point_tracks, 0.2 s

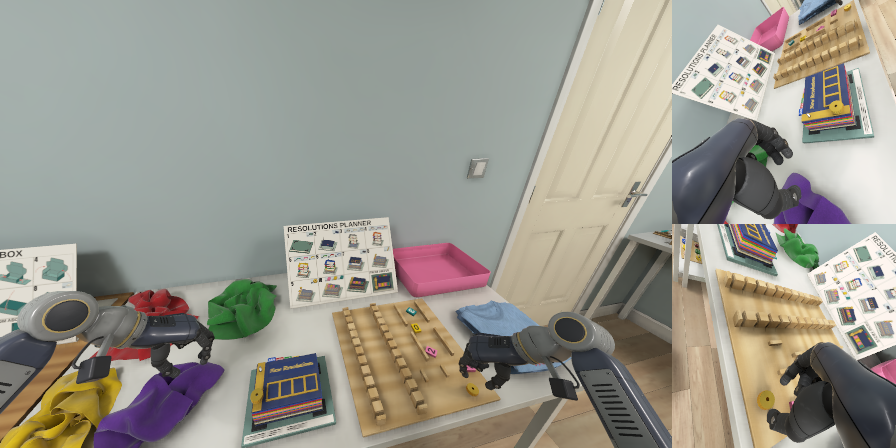R 338 369 535, 0 91 41, -84 -22 50, 20, tips 15 23 124, 15 71 125, 7 43 74, -10 40 66, -21 39 59. L -309 293 472, 0 91 41, -74 27 -61, 34, tips 15 -22 124, 24 -71 126, 6 -71 125, -10 -40 66, -21 -39 60. Base. Head -12 24. Camera 615, 0 -91 -41
0: (490.8, 342.8, 0.486)
1: (486.3, 382.3, 0.525)
2: (467.2, 373.0, 0.545)
3: (0.015, 0.023, 0.124)
4: (0.015, 0.071, 0.125)
5: (0.007, 0.043, 0.074)
6: (-0.010, 0.040, 0.066)
7: (-0.021, 0.039, 0.059)
10: (171.1, 320.7, 0.422)
11: (172.9, 371.1, 0.455)
12: (202.3, 354.3, 0.488)
13: (0.015, -0.022, 0.124)
14: (0.024, -0.071, 0.126)
15: (0.006, -0.071, 0.125)
16: (-0.010, -0.040, 0.066)
17: (-0.021, -0.039, 0.060)
base: (0.000, 0.000, 0.000)
head: (-0.210, 0.420)

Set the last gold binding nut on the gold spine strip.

0: (488.3, 349.1, 0.493)
1: (484.0, 387.7, 0.532)
2: (465.3, 378.3, 0.552)
6: (-0.010, 0.041, 0.065)
7: (-0.021, 0.040, 0.059)
10: (171.0, 320.7, 0.422)
11: (172.9, 371.1, 0.455)
12: (202.2, 354.3, 0.488)
head: (-0.210, 0.418)
